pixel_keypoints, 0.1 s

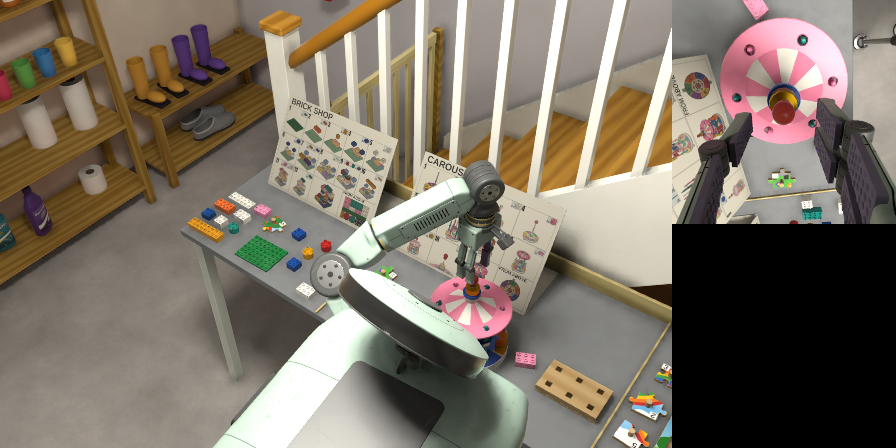R 316 97 1598, 6 74 67, -76 47 -45, 54. Base. Camera 1448, -6 -74 -67

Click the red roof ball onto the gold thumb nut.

R646500474655545478628575473
